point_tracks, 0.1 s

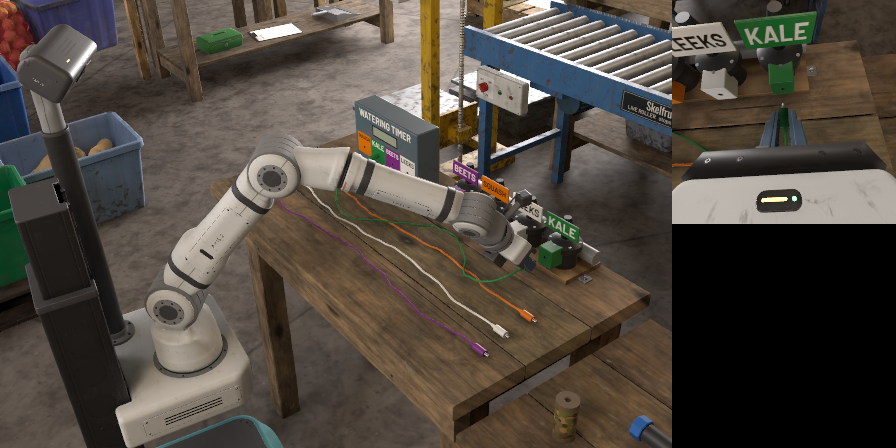R 386 78 1557, 60 42 68, 54 42 -73, 13. Base. Camera 1834, -7 -84 -54
0: (498.3, 237.0, 1.475)
1: (519.2, 257.6, 1.569)
2: (530.7, 265.0, 1.545)
base: (0.000, 0.000, 0.000)

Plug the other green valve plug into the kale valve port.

0: (499.3, 236.5, 1.476)
1: (522.3, 258.6, 1.565)
2: (529.4, 263.1, 1.551)
